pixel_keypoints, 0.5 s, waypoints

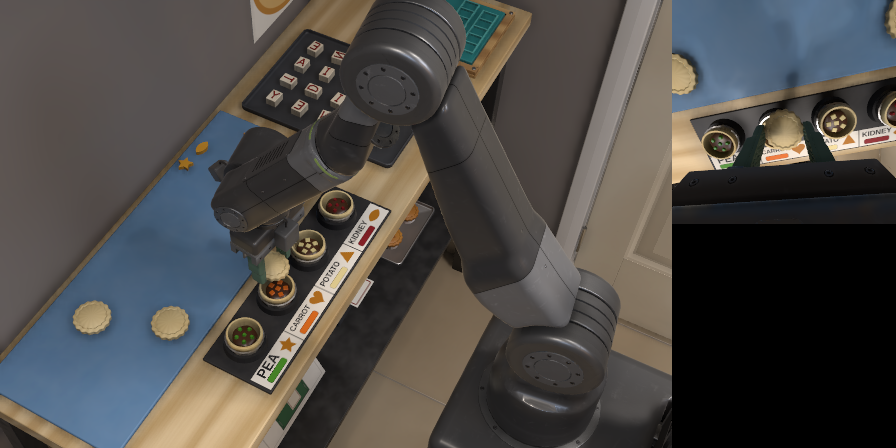R -96 57 1416, 0 61 80, 58 -65 49, 47. Base. Camera 1226, 0 -61 -79

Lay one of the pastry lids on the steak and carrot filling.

R435504495426599496452557494
